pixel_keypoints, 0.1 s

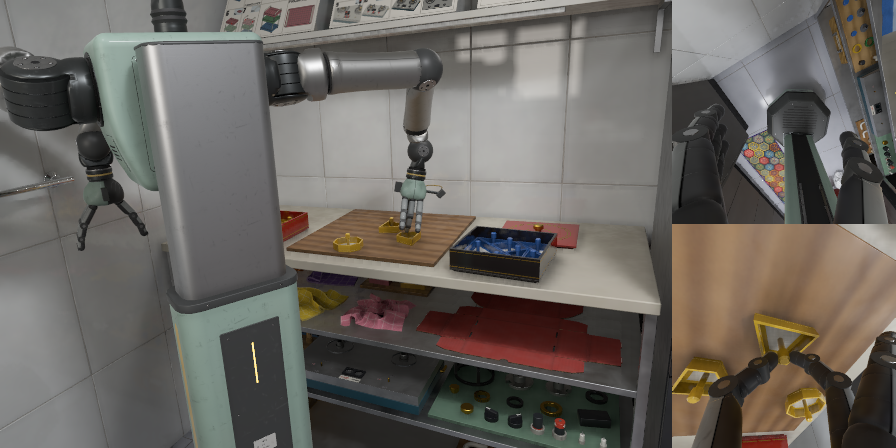R 221 7 1527, -14 98 16, -8 15 -98, 11, tips 0 -15 145, 23 100 131, 0 13 147, -23 101 130. L -569 31 1256, 7 96 27, 86 -19 46, 126, tips 0 76 145, 23 -74 147, 0 -74 147, -23 -74 147. Base. Camera 495, -7 -96 -27

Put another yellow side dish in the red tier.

R576445500570501496570502503t500503498i500497502m500494497r500496503 L268448500
